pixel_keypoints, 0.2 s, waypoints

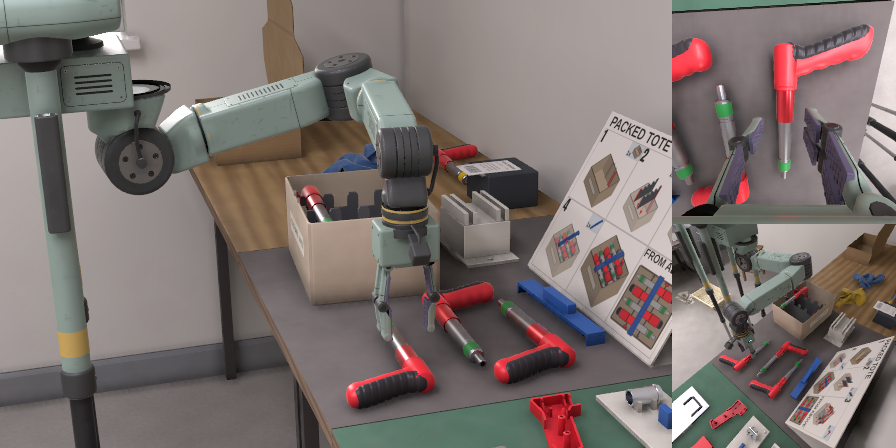R 99 136 1561, 4 95 32, -98 10 -18, 51. Base. Camera 695, -4 -95 -32

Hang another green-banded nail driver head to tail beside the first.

R568536503591650502546659503 B500500500
